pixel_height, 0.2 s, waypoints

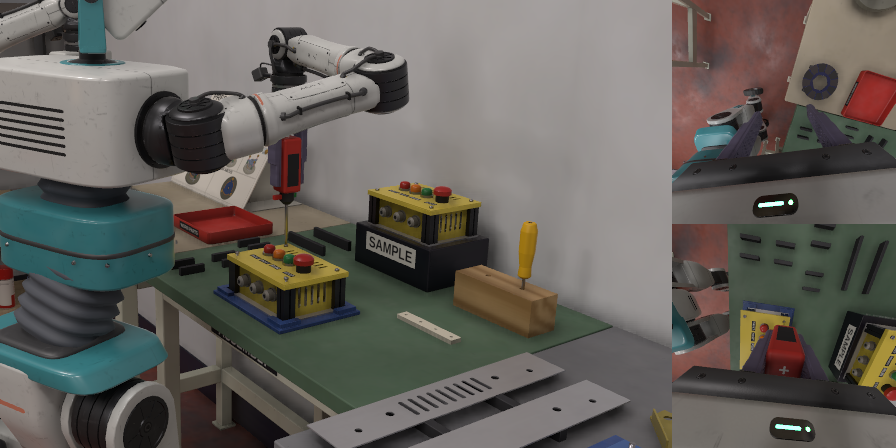R -83 375 1634, 0 100 0, 80 0 60, 42. L -510 318 1755, 0 100 0, 50 0 87, 84. Base. Camera 598, 1 27 96, 100 -3 0

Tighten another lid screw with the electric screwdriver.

R287182214500500500490 L084131279500500500500
